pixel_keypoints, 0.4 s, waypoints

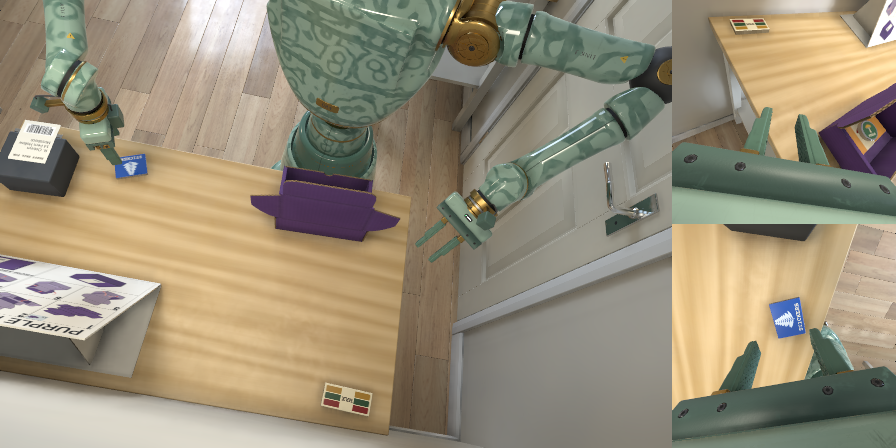R -474 -168 920, -12 37 92, -25 -91 34, 62. L 191 53 897, -70 64 32, -65 -76 9, 30. Base. Camera 948, 13 -38 -92

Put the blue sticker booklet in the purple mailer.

R277366603297436590293383592 L636481500 B500500500
